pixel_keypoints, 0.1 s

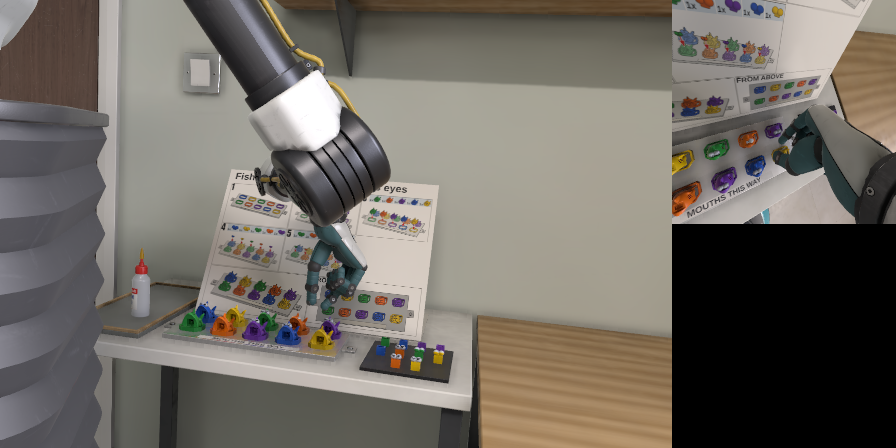R -26 125 1009, -39 92 0, 79 34 52, 4, tips 15 33 124, 16 60 126, 6 44 74, -10 40 66, -21 39 59. Base. Camera 336, 6 -99 -13

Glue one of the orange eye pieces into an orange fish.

R533516480504619485521625482t500500500i500500500m500500500r500500500l500500500 B500500500
